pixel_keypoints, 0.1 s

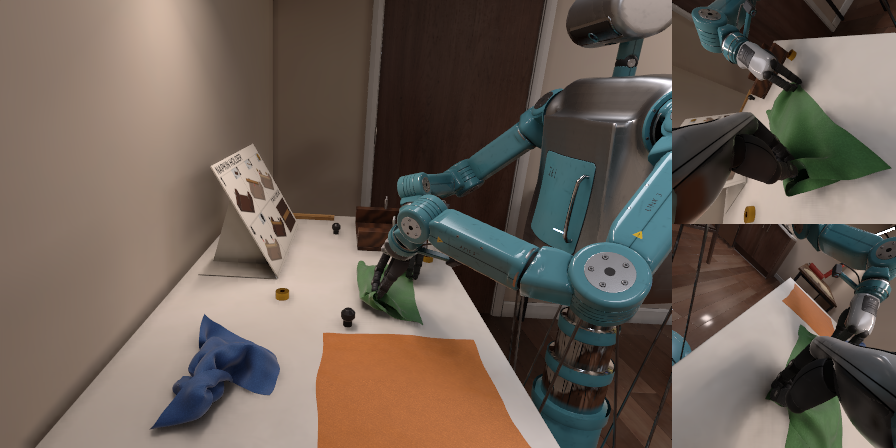R 191 123 1043, -5 95 31, -14 30 -94, 0, tips 15 37 124, 20 48 125, 4 47 124. L 94 138 886, -35 89 28, 1 31 -95, 0, tips 14 -38 125, 18 -51 126, 4 -52 125. Base. Camera 436, 4 -95 -30

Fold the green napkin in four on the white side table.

R581507502576572505576579499t502516494i500489495m500497498 L566521500t503479492i501514494m500506497
